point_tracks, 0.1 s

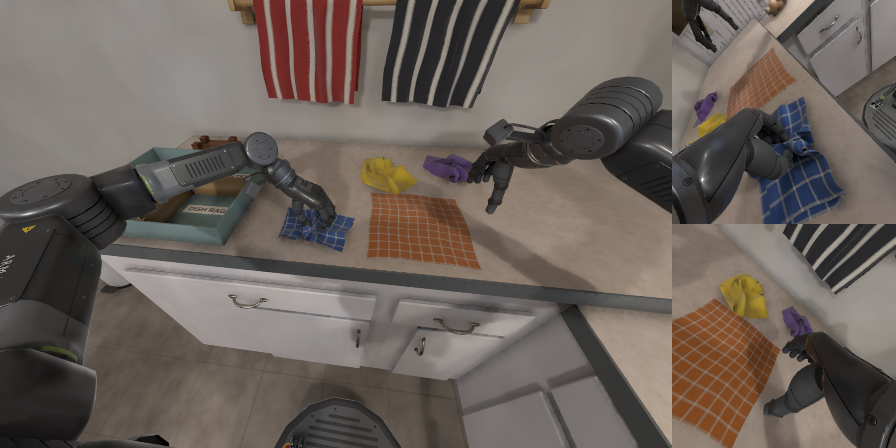R 318 -70 487, 1 68 73, 7 -73 68, 85, tips 15 -3 125, 22 96 126, 4 97 126, -13 97 122, -27 97 106. L -62 4 593, 2 72 70, -99 -7 10, 17, tips 17 -40 120, 20 -68 124, 4 -75 124, -12 -82 122, -27 -83 110. Base. Head 8 42. Camera 428, -1 -72 -69
0: (512.2, 137.8, 0.399)
1: (490.6, 207.2, 0.452)
2: (472.7, 176.5, 0.523)
3: (0.015, -0.003, 0.125)
4: (0.022, 0.096, 0.126)
5: (0.004, 0.097, 0.126)
6: (-0.013, 0.097, 0.122)
7: (-0.027, 0.097, 0.106)
10: (307.0, 186.7, 0.509)
11: (305.0, 223.9, 0.594)
12: (318.5, 224.9, 0.591)
13: (0.017, -0.040, 0.120)
14: (0.020, -0.068, 0.124)
15: (0.004, -0.075, 0.124)
16: (-0.012, -0.082, 0.122)
17: (-0.027, -0.083, 0.110)
base: (0.000, 0.000, 0.000)
head: (0.139, 0.732)

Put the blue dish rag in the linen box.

0: (512.1, 137.7, 0.399)
1: (490.5, 207.1, 0.452)
2: (472.6, 176.4, 0.523)
4: (0.021, 0.096, 0.126)
6: (-0.013, 0.098, 0.122)
10: (306.9, 188.2, 0.512)
11: (301.3, 224.8, 0.598)
12: (321.5, 226.4, 0.592)
13: (0.015, -0.019, 0.124)
14: (0.021, -0.078, 0.125)
15: (0.004, -0.081, 0.125)
16: (-0.012, -0.085, 0.122)
17: (-0.027, -0.086, 0.110)
